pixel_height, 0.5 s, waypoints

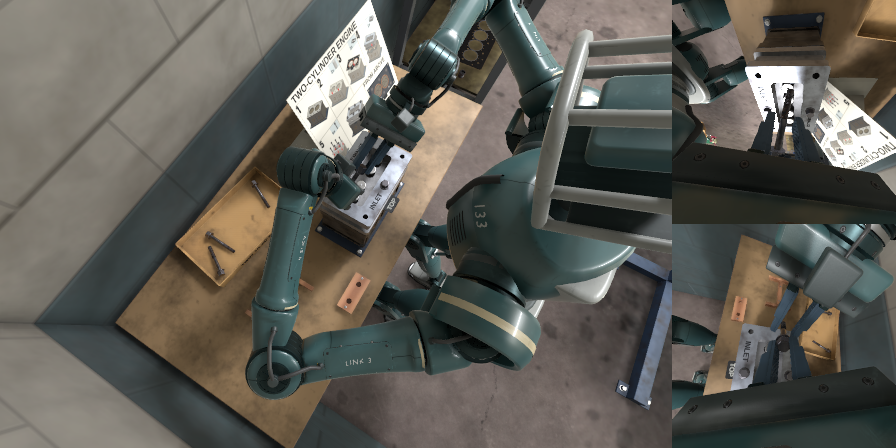R 51 568 316, -49 75 -45, -87 -43 23, 16. L 21 601 287, 34 89 32, -68 0 73, 25. Base. Camera 898, -1 95 32, 100 1 0

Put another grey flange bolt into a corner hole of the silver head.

R362163330500500500484 L343183319500500500501 B500500500
